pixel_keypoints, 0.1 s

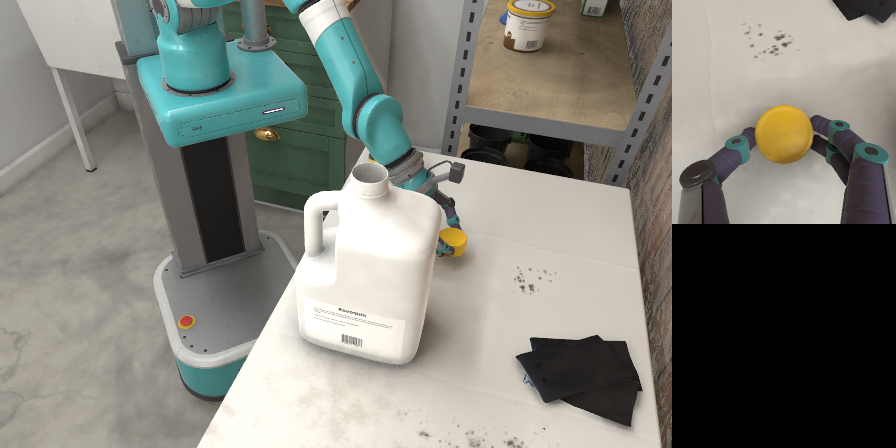R 180 22 830, 56 79 27, -49 57 -66, 41, tips 0 -28 122, 10 27 123, -10 27 123. Camera 606, 0 -75 -66

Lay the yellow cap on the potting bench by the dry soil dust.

R572442514615519508605545520t500512497i500490498m500490498
